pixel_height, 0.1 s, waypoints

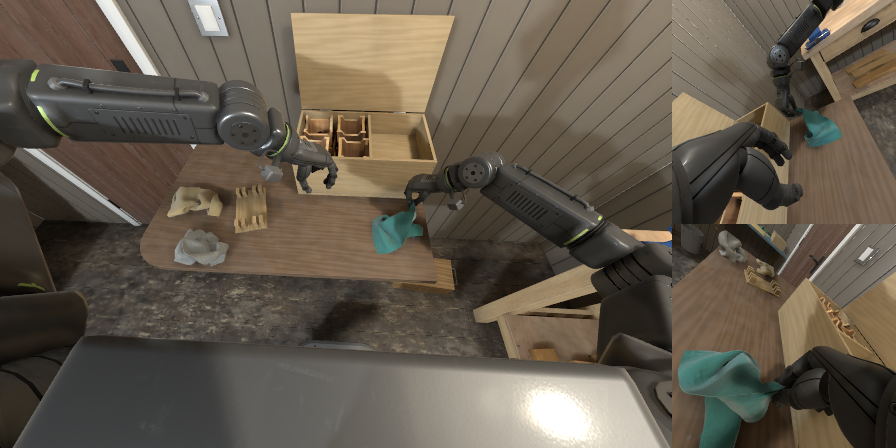R 218 511 394, 0 100 0, -81 0 58, 0, tips 13 37 105, 22 40 105, 4 42 105, -9 36 47, -18 35 42. L -39 362 327, 0 100 0, -90 0 -43, 30, tips 12 -18 104, 20 -60 105, 5 -61 105, -8 -34 55, -18 -32 50. Base. Head 3 57. Camera 613, 0 84 54, 100 0 0

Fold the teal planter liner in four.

R412199124500501501500t502523489i493489495m501490494r500500500l501499501 L312188248503502493503t500502500i500498500m500498500r500500500l500500500 B499499500 E500499
